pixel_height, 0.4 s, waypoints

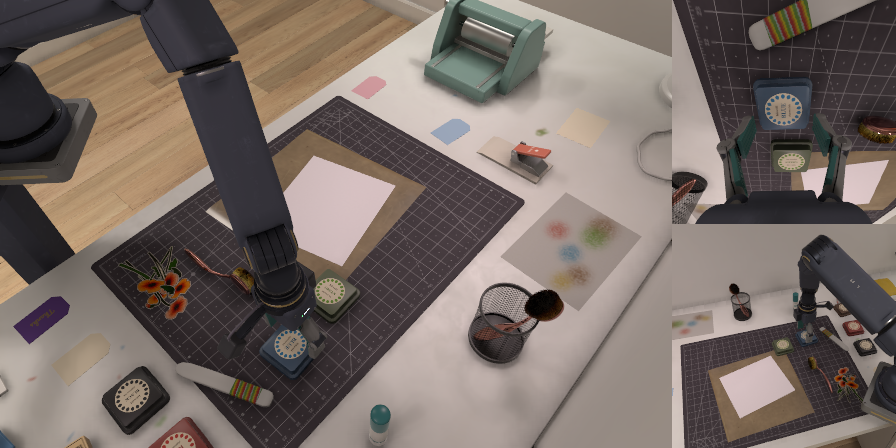R -84 687 339, 2 100 3, -79 0 62, 72. Camera 728, -3 78 62, 100 3 0

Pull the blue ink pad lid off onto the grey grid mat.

R294337023500500500500
